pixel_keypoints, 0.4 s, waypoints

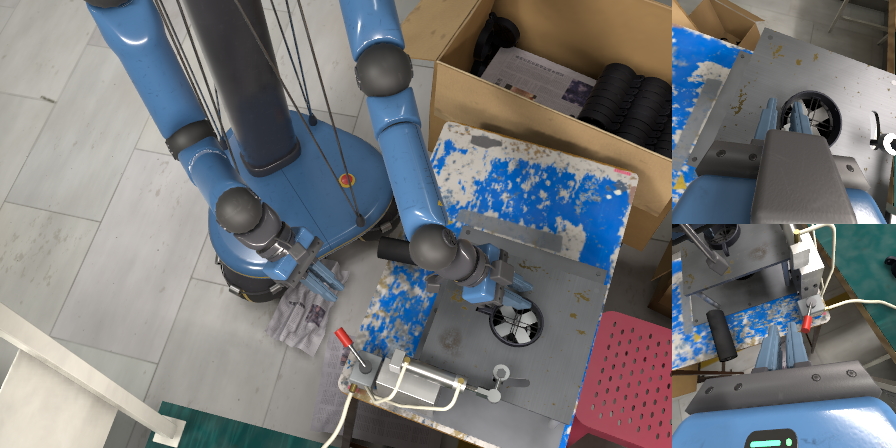R -8 115 1261, 67 62 41, -51 79 -34, 12. L 324 124 1265, 76 39 52, -20 90 -39, 22. Camera 2092, -9 -45 -89

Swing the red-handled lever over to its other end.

R467562517518610517509632517 L627549482668621481678554486
